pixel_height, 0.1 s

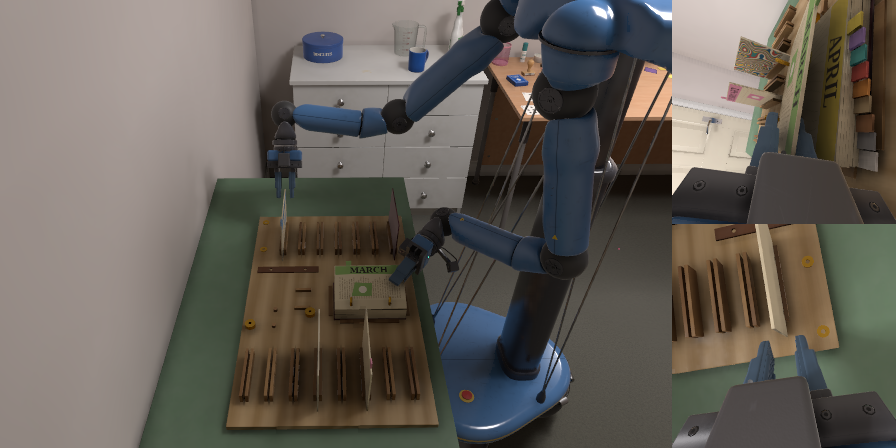R -144 872 1246, 0 85 -53, -100 -1 -1, 26. L 144 902 920, -62 24 -75, -1 95 31, 15. Base. Camera 973, 0 62 79, 100 0 0

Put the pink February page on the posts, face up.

R284193101 L404279071500497500500 B500500500
